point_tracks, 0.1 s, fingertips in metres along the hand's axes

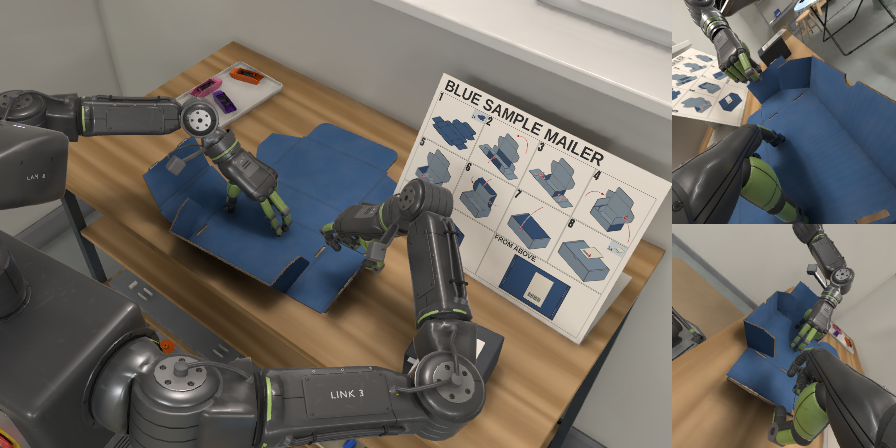R 28 62 1217, -5 66 75, -82 -45 35, 27, tips 16 19 106, 16 79 107, 6 44 74, -10 40 66, -21 39 60. L -153 -11 1353, 3 68 73, -87 -34 35, 96, tips 15 11 123, 24 -104 125, 6 -106 126, -10 -40 66, -21 -39 59. Base. Camera 999, 0 -68 -73
0: (356.2, 211.9, 1.127)
1: (363.0, 265.5, 1.208)
2: (340.1, 252.5, 1.225)
3 thumb: (0.016, 0.019, 0.106)
4 index: (0.016, 0.079, 0.107)
5 middle: (0.006, 0.044, 0.074)
6 ring: (-0.010, 0.040, 0.066)
7 little: (-0.021, 0.039, 0.060)
10: (247.4, 170.9, 1.265)
11: (230.0, 206.9, 1.374)
12: (280.7, 227.4, 1.333)
13 thumb: (0.015, 0.011, 0.123)
14 index: (0.024, -0.104, 0.125)
15 middle: (0.006, -0.106, 0.126)
16 ring: (-0.010, -0.040, 0.066)
17 little: (-0.021, -0.039, 0.059)
base: (0.000, 0.000, 0.000)

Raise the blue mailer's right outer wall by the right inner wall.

0: (354.9, 211.6, 1.130)
1: (361.4, 265.1, 1.212)
2: (338.4, 252.0, 1.229)
3 thumb: (0.014, 0.018, 0.106)
5 middle: (0.006, 0.043, 0.075)
10: (248.6, 175.2, 1.271)
11: (229.5, 210.0, 1.379)
12: (279.9, 231.8, 1.340)
13 thumb: (0.015, 0.012, 0.123)
14 index: (0.024, -0.106, 0.125)
15 middle: (0.006, -0.111, 0.126)
